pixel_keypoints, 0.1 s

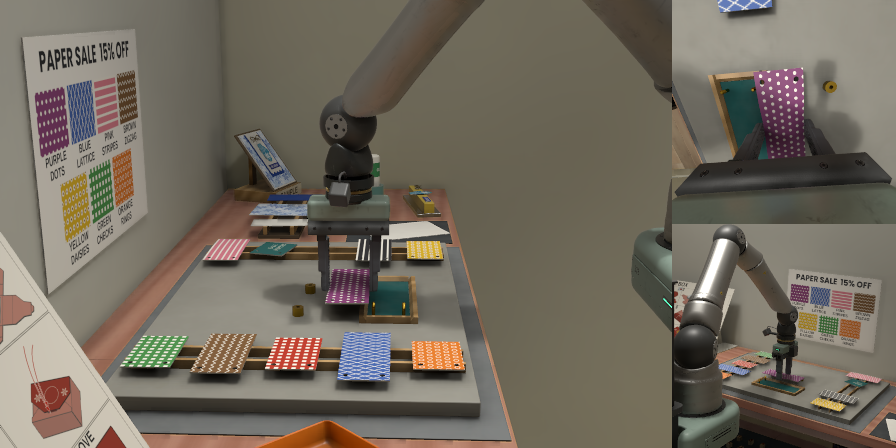R 19 81 1190, 1 97 24, -100 0 6, 56. Base. Camera 422, -1 -97 -24

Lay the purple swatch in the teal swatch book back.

R522459501547583501497583501 B500500500
